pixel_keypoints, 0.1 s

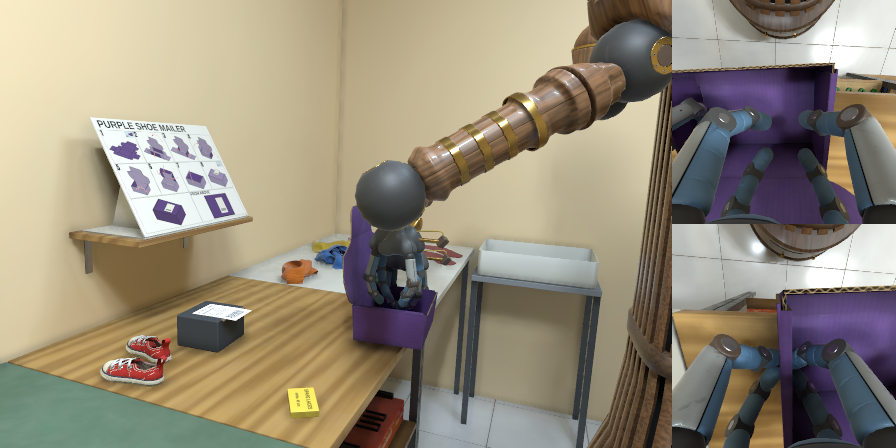R 187 232 1393, -6 100 6, -89 -3 -45, 12, tips 0 -18 170, 14 0 170, 2 13 169, -16 -3 170. L 143 173 1222, -3 99 16, 42 16 -89, 55, tips 0 40 180, 35 0 179, 0 -35 178, -40 1 180. Base. Camera 471, 3 -99 -16

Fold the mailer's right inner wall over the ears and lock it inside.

R567563486568623497562625501t500509494i492484494m488488493r522513483 L559528458567612443548593471t500515499i519500500m500481500r486499499 B500500500
